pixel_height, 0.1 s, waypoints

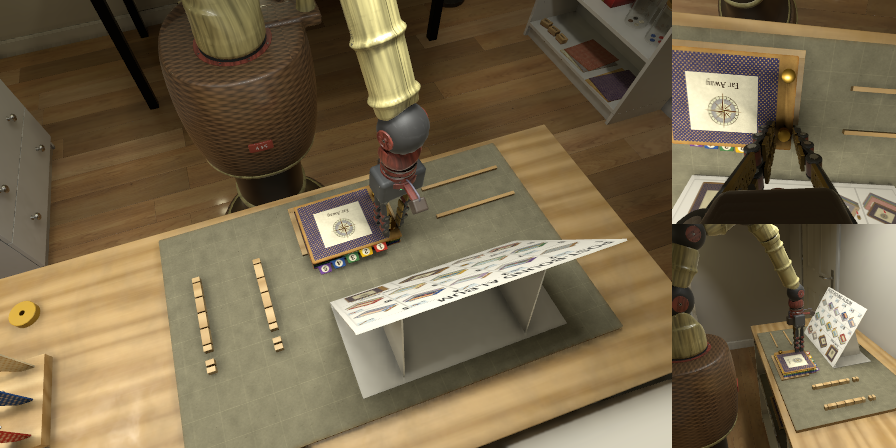R 89 771 475, 1 100 0, 90 -1 43, 27. Base. Camera 831, -3 85 52, 100 4 0

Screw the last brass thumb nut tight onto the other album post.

R391220061500501500473 B500499500
